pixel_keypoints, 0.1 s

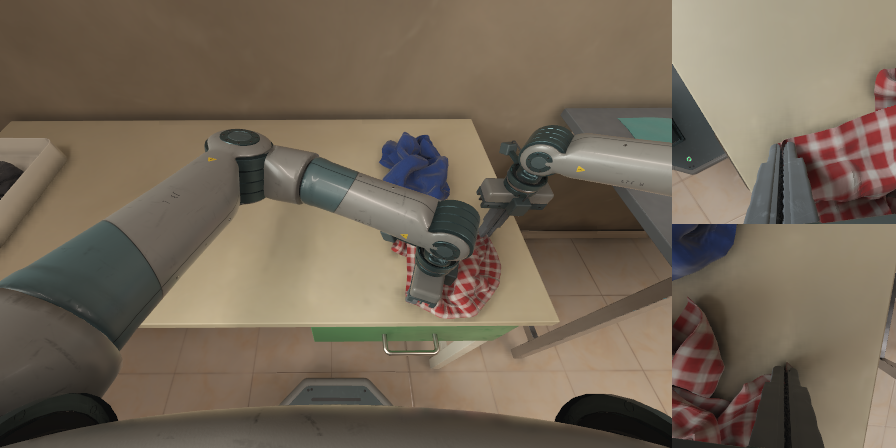R 376 17 733, 0 57 82, 100 4 -3, 2. L 167 157 636, 0 57 82, 33 -77 54, 2. Base. Head 0 55. Camera 1426, 0 -57 -82

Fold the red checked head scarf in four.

R673456480647503483653504483 L591564477577597478576607483 B500500500 E501500
